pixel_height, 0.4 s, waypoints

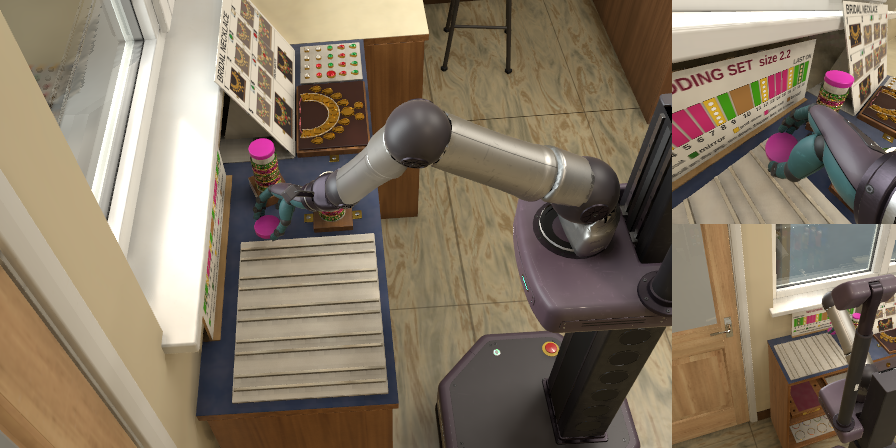R -227 1207 964, -52 82 -24, -51 -7 86, 51, tips 15 13 125, 23 77 125, 6 81 126, -9 41 60, -21 40 54. Base. Camera 1297, -5 78 62, 100 6 0

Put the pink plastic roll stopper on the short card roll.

R305181162500523500485t500506500m500495499r500500500l500500500
